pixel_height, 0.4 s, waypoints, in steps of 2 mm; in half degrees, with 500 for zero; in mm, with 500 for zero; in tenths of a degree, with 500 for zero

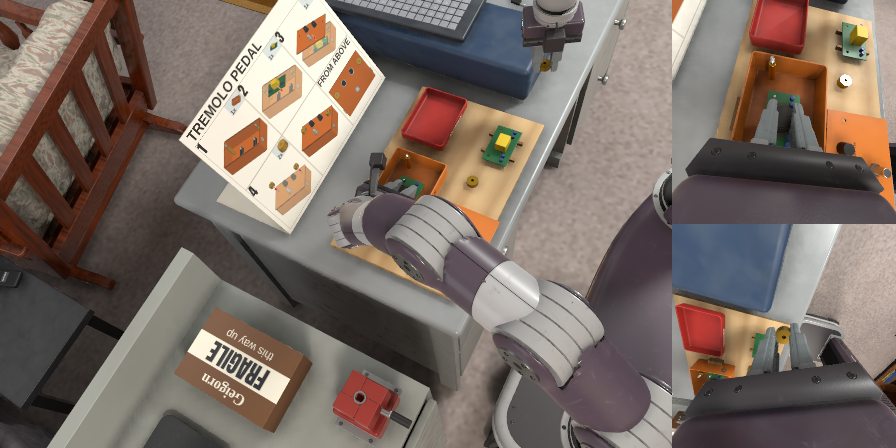R 209 923 749, 0 100 0, 100 0 -5, 20. L -70 1020 561, 35 70 62, 87 1 -50, 21. Base. Camera 1827, -18 88 44, 98 19 0

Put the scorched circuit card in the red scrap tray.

R544061452500500500480 L401183418500500500479 B500500500
